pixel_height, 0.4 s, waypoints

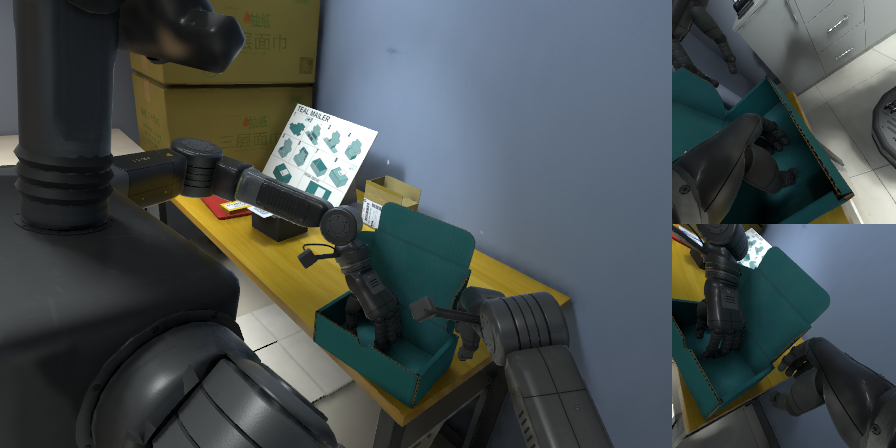R 240 424 511, 6 95 30, 19 -31 93, 32, tips 15 23 125, 21 70 126, 4 70 126, -12 71 121, -27 72 109. L 105 530 611, -2 100 2, -72 -3 69, 36, tips 15 -22 124, 21 -74 126, 5 -71 126, -13 -72 122, -27 -74 109. Base. Camera 549, 4 43 90, 100 -10 0

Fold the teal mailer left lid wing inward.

R445342139489490501510t500495500i500505500m500505500r500505500l500505500 L364332038502500502505t500501500i500490500m499499499r500500500l500500500 B500500500
